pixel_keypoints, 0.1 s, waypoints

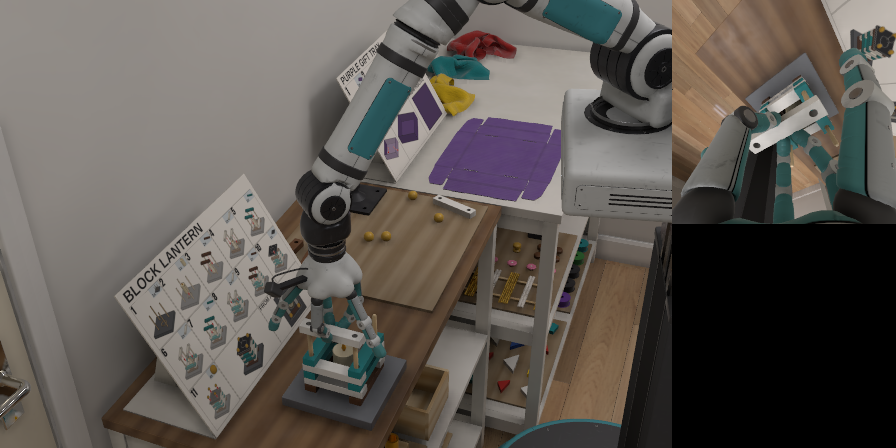R -6 171 1419, 5 84 53, 41 -51 76, 21, tips 0 -20 147, 93 -30 143, 11 14 147, -11 14 147, -98 -32 141. Base. Camera 1074, -5 -84 -54

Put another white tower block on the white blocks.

R491571504492665508499651500t500508496i500500500m500495498r499495498l496499497 B500500500
